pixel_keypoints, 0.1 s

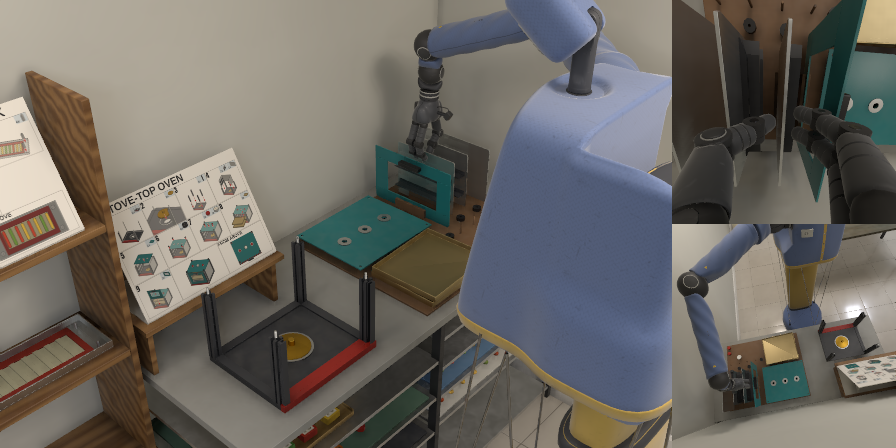R 280 -228 2659, -1 87 50, -69 35 -63, 21, tips 0 -23 176, 15 22 178, -15 21 178. Base. Camera 1440, -2 -84 -54

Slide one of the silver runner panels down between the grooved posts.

R590340501592390501583395501t500500500i500500500m500500500 B500500500
